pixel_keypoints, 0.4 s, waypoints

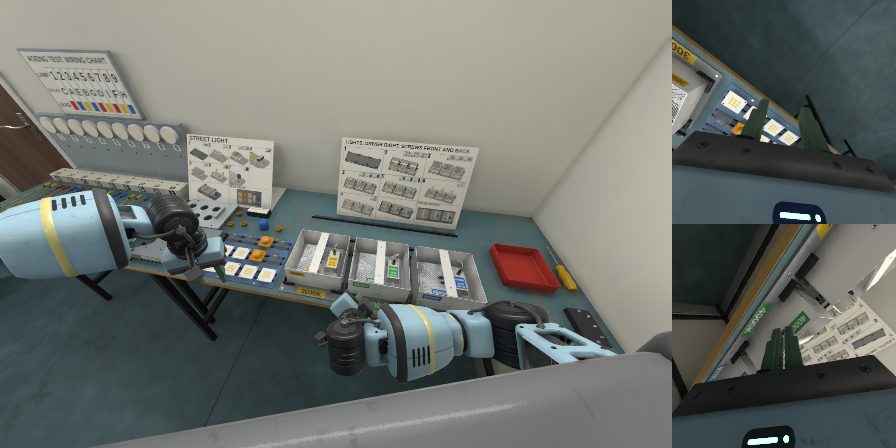R 66 207 611, 23 -7 97, -69 -72 11, 5. L -311 140 562, -3 73 69, -95 18 -24, 42. Base. Head -8 42. Camera 639, 0 -74 -67

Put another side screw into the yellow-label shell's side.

R474655587488602553484597545 L357535500362586500389577500 B500500500 E499499
